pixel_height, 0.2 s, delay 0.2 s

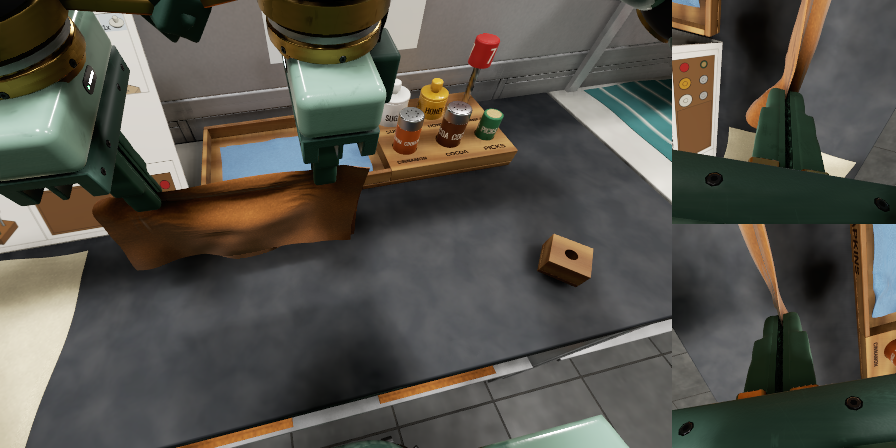R -12 199 207, -4 99 11, -21 -12 97, 2. L -165 197 174, -4 99 13, 20 14 -97, 2. Base. Head -12 54. Camera 384, 0 81 58, 100 0 0

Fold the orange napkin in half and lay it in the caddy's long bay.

R353123190521501503498 L195142192521500503499 B500500500
